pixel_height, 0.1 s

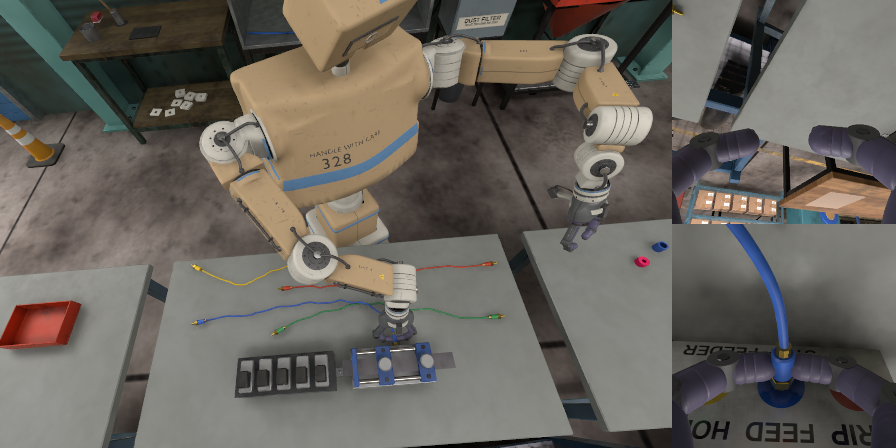R 112 933 151, 3 94 -35, 100 0 8, 6, tips 0 -12 129, 0 11 130. L 557 707 336, 25 90 -36, 82 0 57, 29, tips 0 23 130, 0 -22 131. Base. Camera 963, -5 86 50, 100 6 0

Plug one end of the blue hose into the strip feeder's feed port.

R394343030500500500494t500516489i500475481 L578243256500500500499t500500500i500500500 B500500500
